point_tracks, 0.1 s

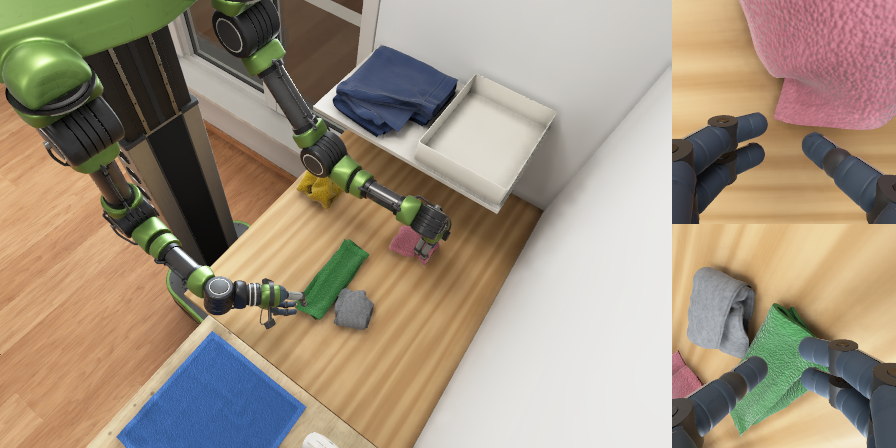R -110 230 1204, 56 35 75, -81 40 43, 21, tips 0 -20 146, 12 18 146, -12 19 146. L 285 77 1323, -3 55 83, 71 -58 41, 24, tips 0 21 145, 12 -20 146, -12 -20 147. Base. Camera 1241, 5 -52 -85
0: (267.1, 294.9, 1.114)
1: (301.8, 302.1, 1.195)
2: (290.5, 306.8, 1.213)
3: (0.000, -0.020, 0.146)
4: (0.012, 0.018, 0.146)
5: (-0.012, 0.019, 0.146)
10: (435.6, 226.7, 1.223)
11: (431.3, 243.7, 1.332)
12: (422.5, 252.1, 1.314)
13: (0.000, 0.021, 0.145)
14: (0.012, -0.020, 0.146)
15: (-0.012, -0.020, 0.147)
base: (0.000, 0.000, 0.000)

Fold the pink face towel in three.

0: (267.1, 295.0, 1.114)
1: (301.8, 302.2, 1.195)
2: (290.5, 306.8, 1.213)
4: (0.012, 0.018, 0.147)
10: (437.8, 228.0, 1.226)
11: (433.0, 243.7, 1.336)
12: (423.2, 251.3, 1.321)
14: (0.012, -0.020, 0.147)
